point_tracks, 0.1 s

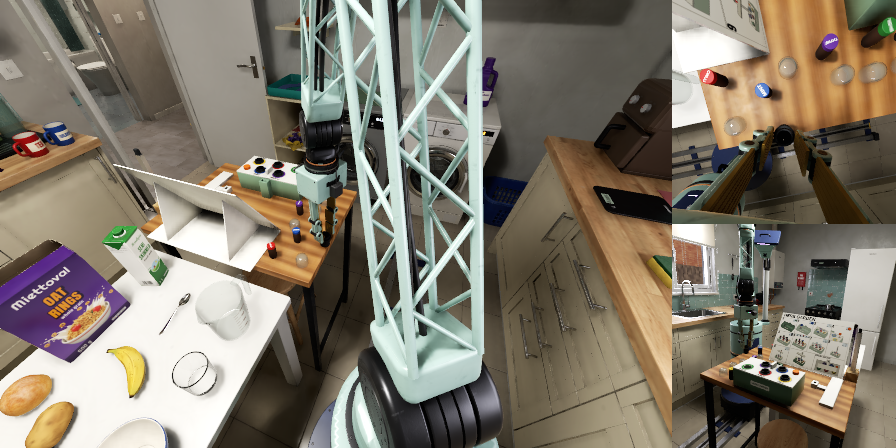R -38 23 841, 0 73 69, 65 -52 55, 41. Base. Camera 659, 0 -73 -69
0: (322.1, 200.8, 0.758)
1: (316.7, 235.2, 0.824)
2: (329.6, 225.0, 0.857)
base: (0.000, 0.000, 0.000)

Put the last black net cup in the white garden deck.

0: (322.1, 200.8, 0.758)
1: (318.2, 234.0, 0.827)
2: (328.2, 226.1, 0.854)
